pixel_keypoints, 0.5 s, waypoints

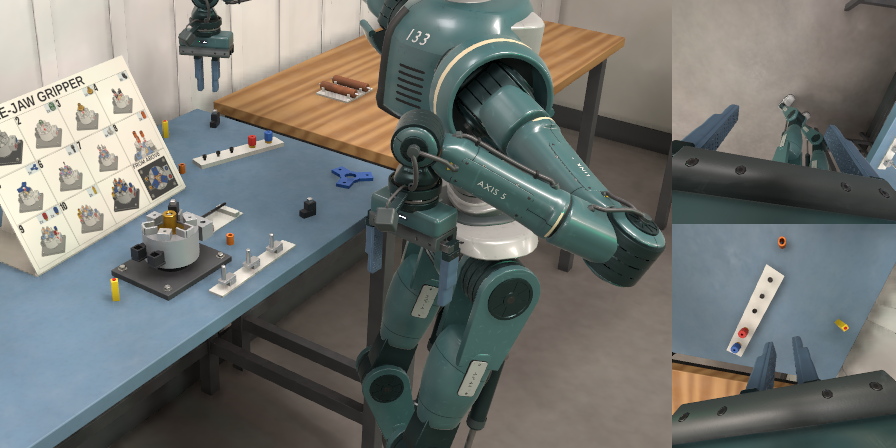R -284 -308 2173, -2 88 47, -99 -9 12, 22. L 99 74 1331, -2 87 49, -75 -34 57, 110. Base. Camera 945, 3 -87 -48

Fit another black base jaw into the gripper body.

R380228575389301573373299574 B500500500
